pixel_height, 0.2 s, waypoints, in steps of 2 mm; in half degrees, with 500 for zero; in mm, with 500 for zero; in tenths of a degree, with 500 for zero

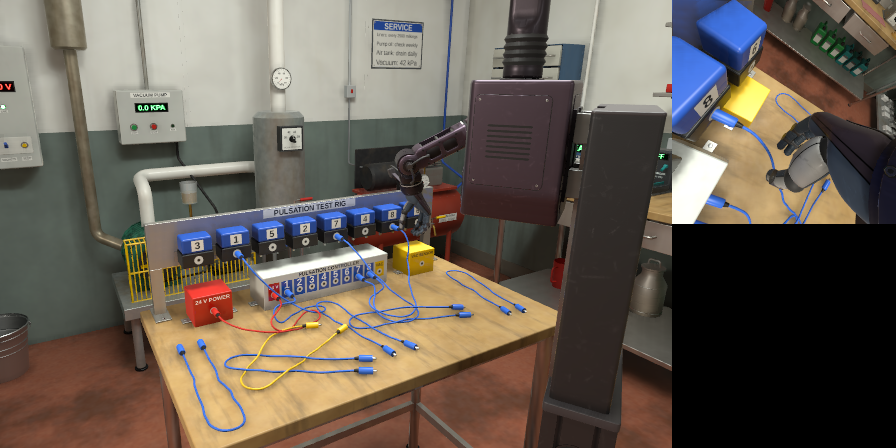R 212 413 1349, -37 93 -7, 88 38 30, 28, tips 13 19 104, 17 60 106, 3 60 106, -11 61 102, -23 61 92. Base. Camera 1414, 0 28 96, 100 0 0

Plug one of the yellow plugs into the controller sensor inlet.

R405239492501529499501t500499500i500500500m500500500r501500499l500501500 B500500500
